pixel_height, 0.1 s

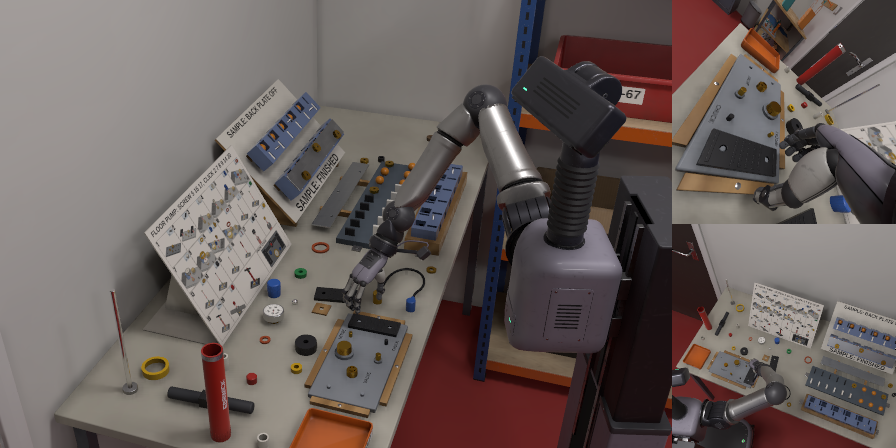R 73 1063 1378, 0 100 0, -76 0 -65, 56, tips 13 5 105, 18 73 105, 3 74 105, -11 74 103. Base. Camera 1126, 0 53 85, 100 0 0

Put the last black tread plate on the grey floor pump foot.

R364298063501526500499t500500500i500501500m500500500r500500500 B500500500
